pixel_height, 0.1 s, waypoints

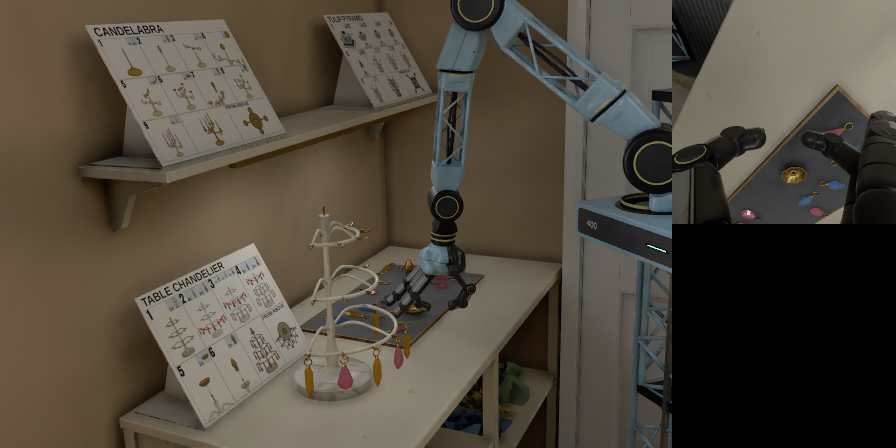R 220 710 1802, -6 100 6, -99 -6 -11, 42, tips 0 -34 158, 30 116 165, 0 31 161, -30 122 159. Base. Camera 788, -1 26 97, 100 5 0

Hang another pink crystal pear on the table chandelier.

R432308073504518500500t500500500i500505495m500500500r500503498 B500500500
